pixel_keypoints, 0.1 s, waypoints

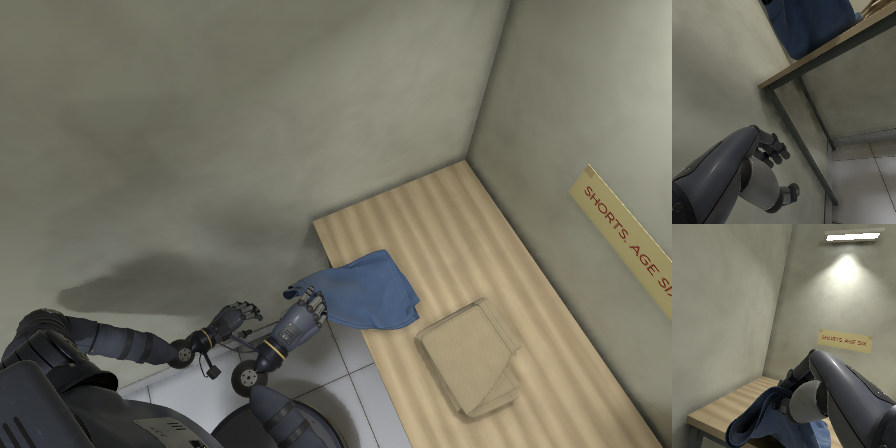R -57 156 1010, 33 -43 84, 61 -59 -53, 1, tips 15 35 125, 21 50 126, 1 50 126, -12 47 122, -28 49 109. L -238 289 1291, 48 21 85, -52 85 8, 36, tips 15 -21 124, 21 -72 126, 4 -72 125, -13 -73 122, -28 -75 109. Base. Camera 1916, -9 -46 -89

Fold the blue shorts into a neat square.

R447649477466603480471598484t506540480i498478490m503489494l500500500 L387647500411661500422634499t500501500i500499500m500499501r500500500l500500500 B499500500
